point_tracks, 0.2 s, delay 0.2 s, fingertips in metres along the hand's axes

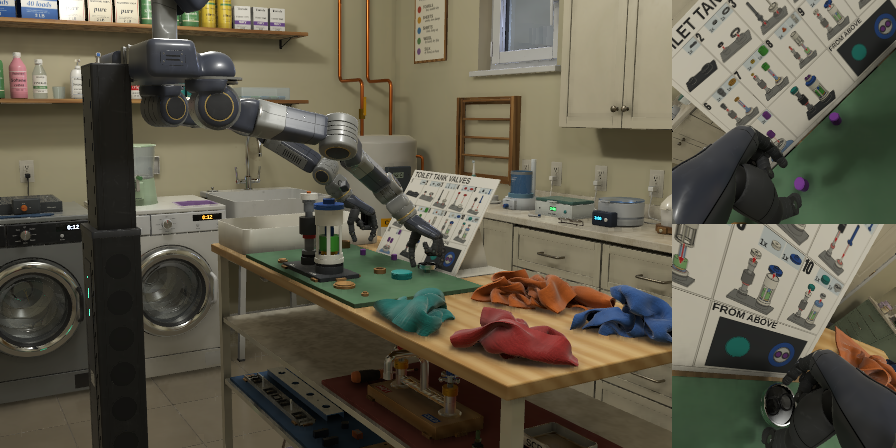R 251 107 2062, 0 99 14, 100 0 -5, 38, tips 15 10 124, 15 83 125, 6 44 74, -10 40 66, -22 39 59. L 83 41 2313, 0 99 14, -96 5 -29, 21, tips 15 -21 124, 15 -72 125, 6 -43 74, -10 -40 66, -22 -39 60. Base. Camera 451, 0 -99 -15
0: (426.8, 218.7, 2.044)
1: (415.5, 261.7, 2.063)
2: (436.8, 261.9, 2.060)
3 thumb: (0.015, 0.010, 0.124)
4 index: (0.015, 0.083, 0.125)
5 middle: (0.006, 0.044, 0.074)
6 ring: (-0.010, 0.040, 0.066)
7 little: (-0.022, 0.039, 0.059)
10: (361.8, 197.7, 2.295)
11: (355.4, 236.6, 2.307)
12: (368.0, 235.9, 2.319)
13 thumb: (0.015, -0.021, 0.124)
14 index: (0.015, -0.072, 0.125)
15 middle: (0.006, -0.043, 0.074)
16 ring: (-0.010, -0.040, 0.066)
17 little: (-0.022, -0.039, 0.060)
base: (0.000, 0.000, 0.000)

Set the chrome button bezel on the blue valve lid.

0: (427.0, 218.8, 2.044)
1: (416.9, 261.8, 2.063)
2: (435.8, 261.9, 2.061)
3 thumb: (0.015, 0.015, 0.124)
4 index: (0.015, 0.078, 0.125)
5 middle: (0.007, 0.043, 0.073)
6 ring: (-0.011, 0.040, 0.066)
7 little: (-0.021, 0.039, 0.059)
10: (361.7, 197.6, 2.295)
11: (355.3, 236.5, 2.306)
12: (367.9, 235.9, 2.318)
16 ring: (-0.010, -0.040, 0.067)
